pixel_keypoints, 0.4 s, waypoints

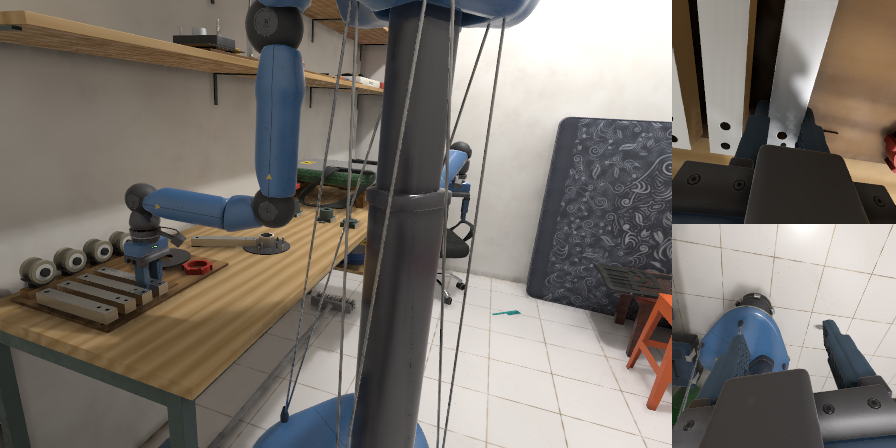R 409 -29 1415, -5 96 28, 100 6 -1, 76. L -466 154 997, -5 96 28, 36 -25 90, 30. Base. Camera 483, 5 -96 -29

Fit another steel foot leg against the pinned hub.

R618437500600485500626487500 L313486494319553481314557508 B500500500
